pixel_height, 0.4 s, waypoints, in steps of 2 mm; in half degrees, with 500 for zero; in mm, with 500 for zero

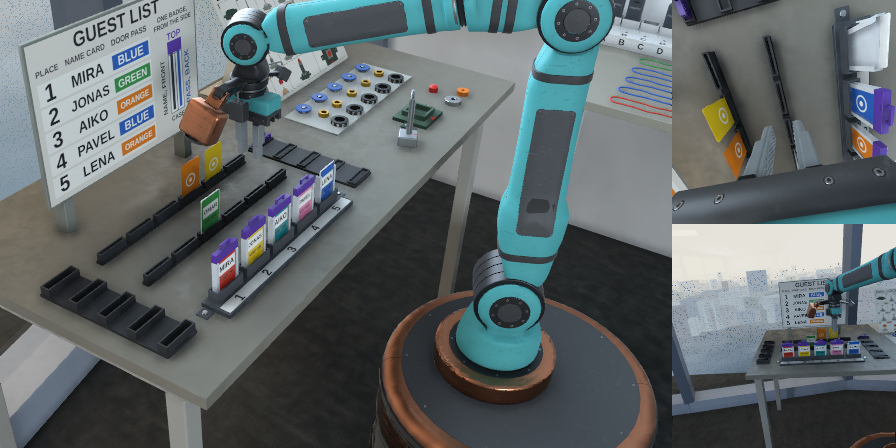R -122 761 1342, 1 100 0, 87 -1 -50, 24. Camera 1666, 3 57 82, 100 -6 0

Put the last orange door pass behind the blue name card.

R187149447500500501500
